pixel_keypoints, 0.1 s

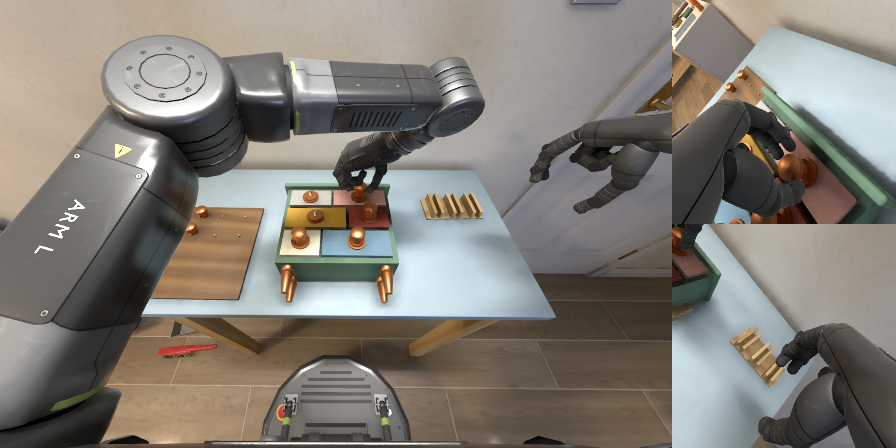R 343 -54 340, 0 61 80, -33 -75 57, 55, tips 15 12 125, 24 81 125, 6 82 125, -10 40 66, -22 39 59. L 52 -82 478, 0 60 80, 95 25 -19, 29, tips 15 -25 125, 24 -69 125, 6 -69 125, -10 -40 66, -21 -39 59. Base. Head 0 46. Camera 469, 0 -60 -80

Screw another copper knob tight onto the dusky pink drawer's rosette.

R810326499749473495701422503t500499500i500500500m500500500r500500500l500501500 L529363501533445502514438500t500497500i499502500m500502500r500500500l500500500 B500500500
